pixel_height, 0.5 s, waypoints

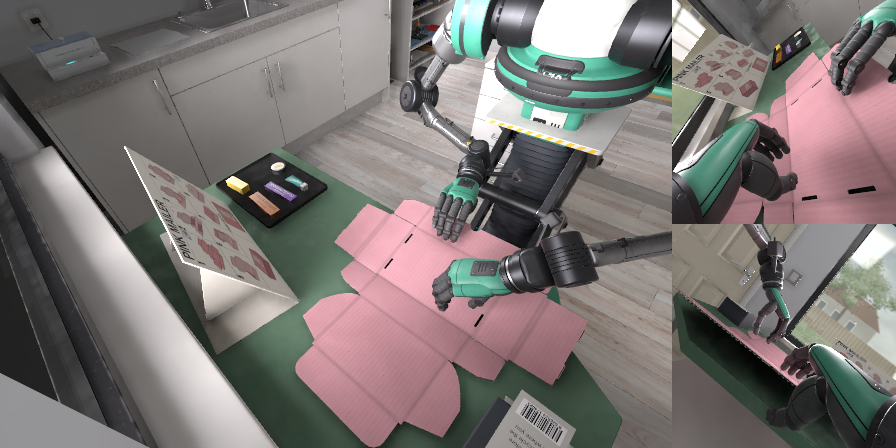R 220 607 542, -33 76 -55, -39 -64 -66, 59, tips 15 10 125, 21 84 125, 4 84 125, -12 85 122, -28 87 109. L 185 584 359, -6 100 2, 89 6 -46, 29, tips 15 -25 124, 21 -69 125, 4 -69 125, -12 -70 122, -28 -72 110. Base. Camera 643, -6 71 70, 100 9 0

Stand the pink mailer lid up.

R451214060495499498501t500500500i500500500m500501500r500500500l500500500 L488280062504462518501t500500500i500501500m500500500r500499500l500500500
